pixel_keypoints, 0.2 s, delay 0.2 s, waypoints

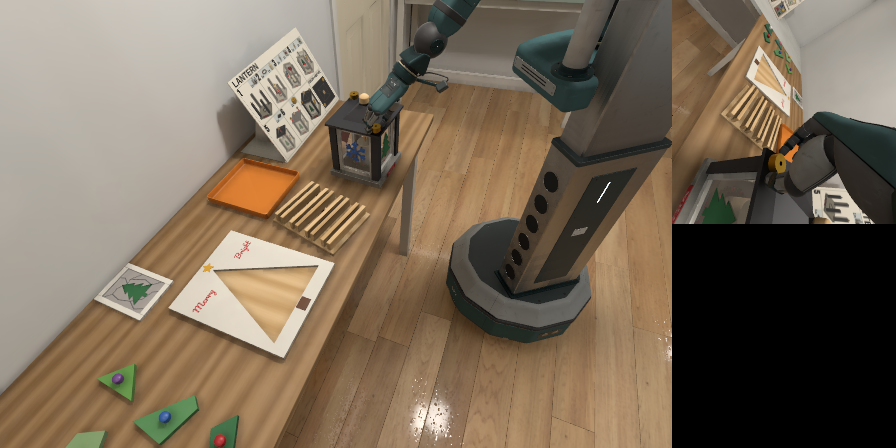R 106 -258 977, -14 44 88, -78 50 -37, 17, tips 15 24 124, 15 70 125, 7 43 74. Base. Camera 1567, -9 -67 -74

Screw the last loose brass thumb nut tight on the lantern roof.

R554306499543350499536358501t500500500i500500500m500500500 B500500500
